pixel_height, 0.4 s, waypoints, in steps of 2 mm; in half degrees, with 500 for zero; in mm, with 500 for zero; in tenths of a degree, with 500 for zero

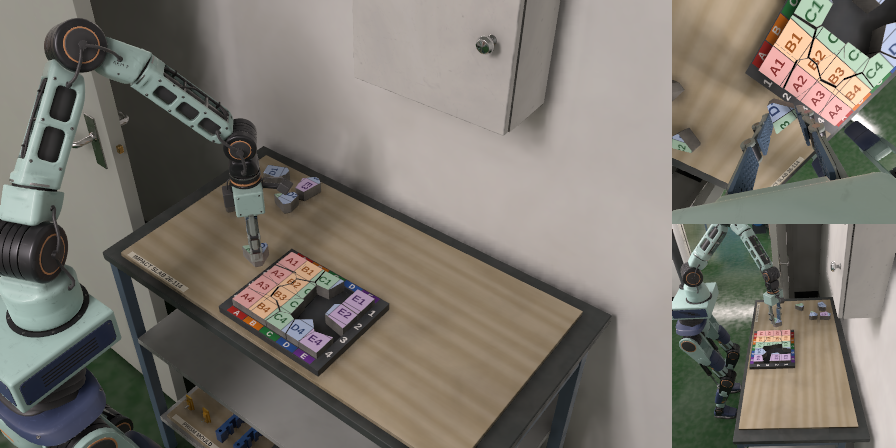R -215 1166 1299, 0 100 1, 19 1 -98, 42. Base. Camera 2094, -2 65 76, 100 3 0

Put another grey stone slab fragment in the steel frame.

R275266464500567500492
